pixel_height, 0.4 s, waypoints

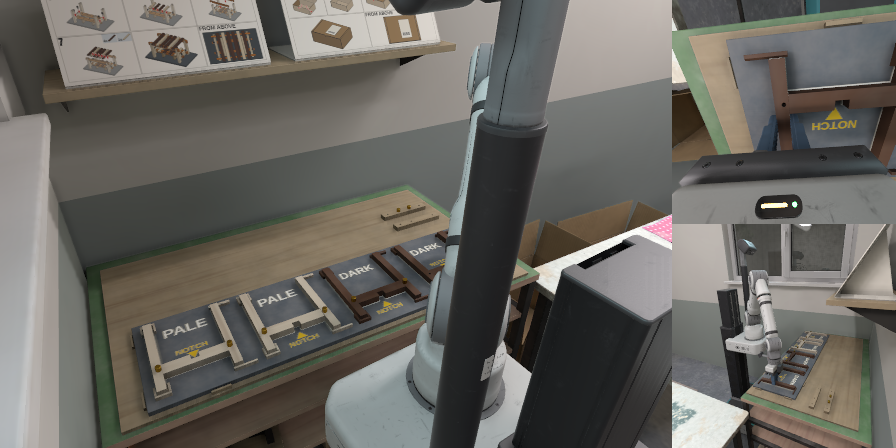R 343 713 1034, 2 100 1, -89 2 -46, 17. Base. Camera 751, -1 51 86, 100 1 0

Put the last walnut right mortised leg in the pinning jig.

R466252037499500503510 B500500500
